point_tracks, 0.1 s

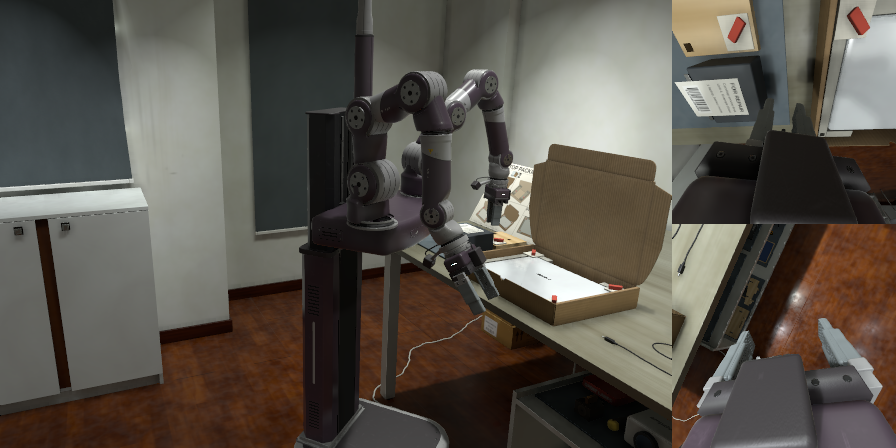R 335 172 1237, 47 88 -7, -53 22 -82, 93. L 553 -12 1932, -3 96 29, 14 29 -95, 29. Base. Camera 662, 1 -96 -27
0: (458.0, 252.4, 1.245)
1: (491.2, 291.3, 1.284)
2: (475.8, 308.2, 1.191)
10: (496.2, 186.4, 1.898)
11: (495.0, 221.7, 1.909)
12: (489.2, 217.7, 1.956)
base: (0.000, 0.000, 0.000)

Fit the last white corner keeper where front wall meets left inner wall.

0: (458.0, 252.4, 1.245)
1: (491.2, 291.3, 1.284)
2: (475.8, 308.1, 1.191)
10: (499.1, 188.1, 1.947)
11: (497.1, 222.5, 1.957)
12: (493.9, 218.4, 2.007)
